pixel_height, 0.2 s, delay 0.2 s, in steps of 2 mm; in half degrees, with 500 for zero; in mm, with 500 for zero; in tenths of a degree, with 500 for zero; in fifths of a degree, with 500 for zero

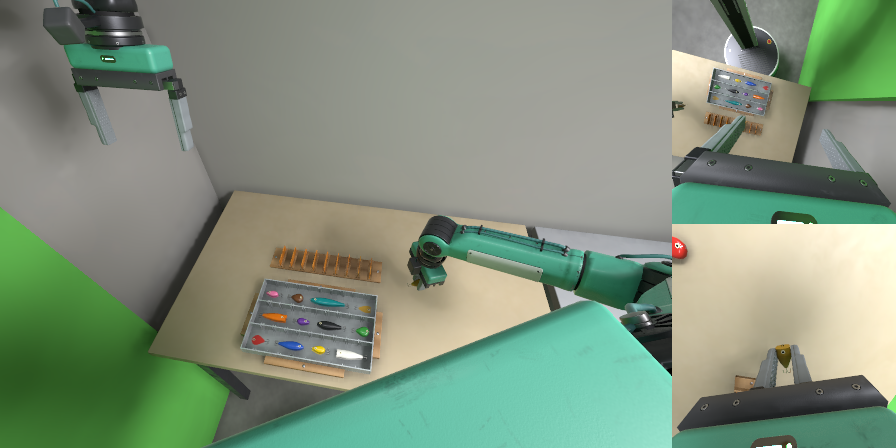R 229 745 406, 1 100 0, 22 0 -98, 20. L -282 268 385, -5 96 -28, -100 -3 9, 110. Base. Head -19 50. Camera 1647, 0 77 63, 100 0 0

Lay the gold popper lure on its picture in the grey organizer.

R380294451499531500498 L145137690 B500500500
